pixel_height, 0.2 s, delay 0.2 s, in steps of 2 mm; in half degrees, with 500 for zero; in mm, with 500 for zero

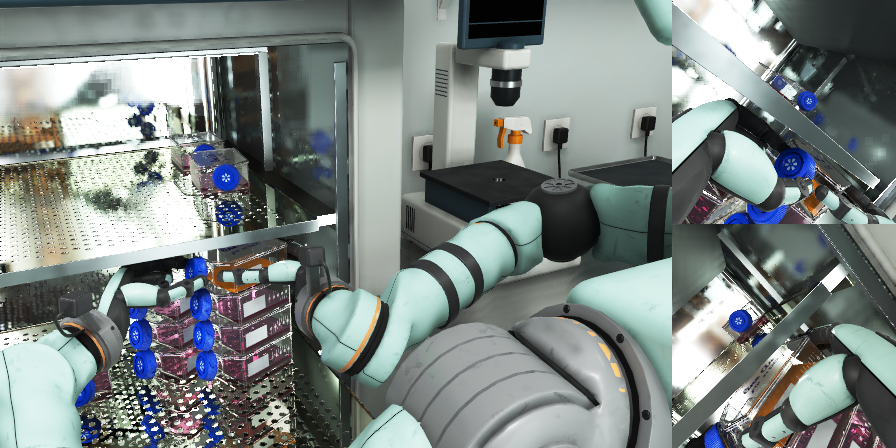R -107 295 695, -93 0 36, 36 0 93, 81, tips 13 -2 106, 18 95 100, 3 96 102. L -164 293 664, 89 -6 44, 45 16 -88, 16, tips 13 -19 104, 12 -59 105, 5 -38 52. Camera 1416, -1 34 94, 100 2 0

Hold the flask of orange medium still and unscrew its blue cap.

R245261561500500500490t501528501i499483505m500488503 L193274561483496495484t502471489i505529489m500500500
